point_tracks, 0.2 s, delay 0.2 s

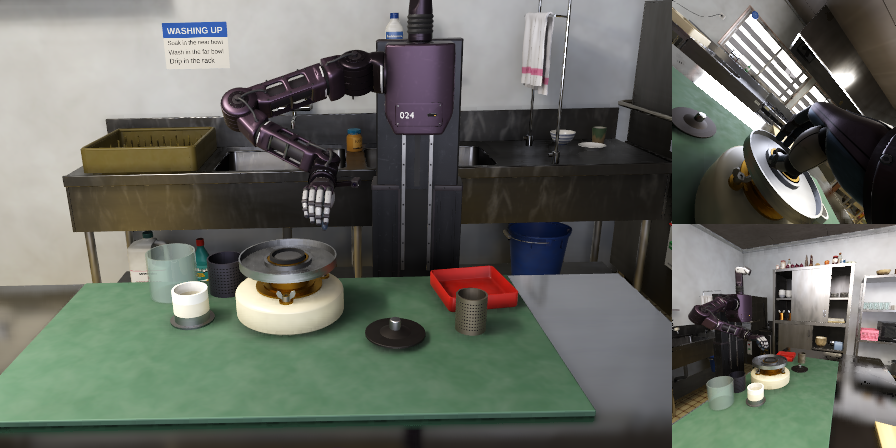R -25 -4 1317, -4 95 -32, -5 -32 -95, 20, tips 13 23 105, 18 56 105, 3 55 106, -11 56 102, -23 58 92. Base. Camera 601, -2 -95 -32
0: (325.5, 169.7, 1.355)
1: (323.8, 224.3, 1.336)
2: (322.5, 218.3, 1.298)
3: (0.013, 0.023, 0.105)
4: (0.018, 0.056, 0.105)
5: (0.003, 0.055, 0.106)
6: (-0.011, 0.056, 0.102)
7: (-0.023, 0.058, 0.092)
base: (0.000, 0.000, 0.000)

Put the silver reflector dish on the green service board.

0: (310.4, 174.3, 1.389)
1: (307.6, 226.6, 1.360)
2: (305.1, 219.4, 1.324)
4: (0.018, 0.055, 0.106)
